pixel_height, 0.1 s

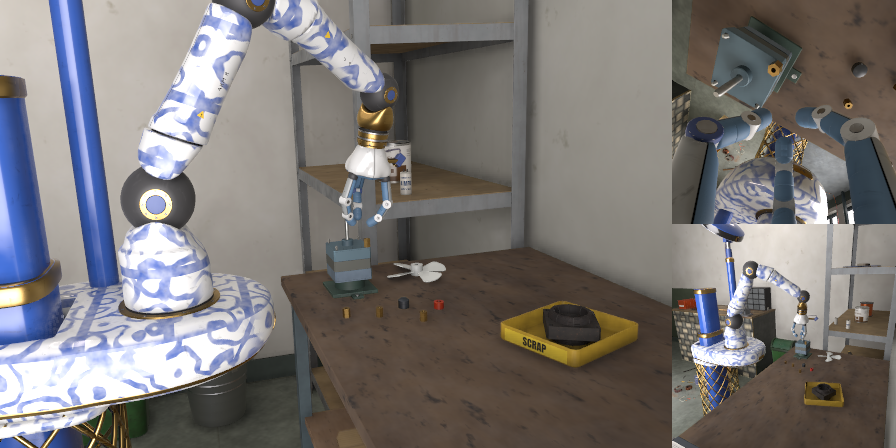R 38 247 1180, -18 98 10, 20 14 -97, 27, tips 0 -22 146, 19 10 146, -18 11 147. Base. Camera 420, -1 21 98, 100 5 0

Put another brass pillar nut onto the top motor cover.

R356226160505449491500t500500500i500500500m500500500
